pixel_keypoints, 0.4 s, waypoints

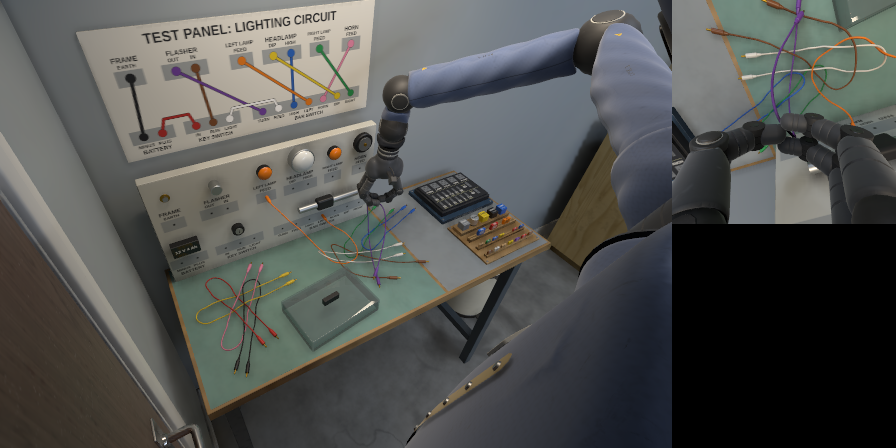R 129 -70 1198, -9 71 69, -99 4 -17, 0, tips 0 -9 157, 15 5 159, -15 3 159. Base. Camera 912, 3 -74 -68

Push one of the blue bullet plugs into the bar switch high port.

R564353398562408405555410402t500503498i500498499m500499499 B500500500
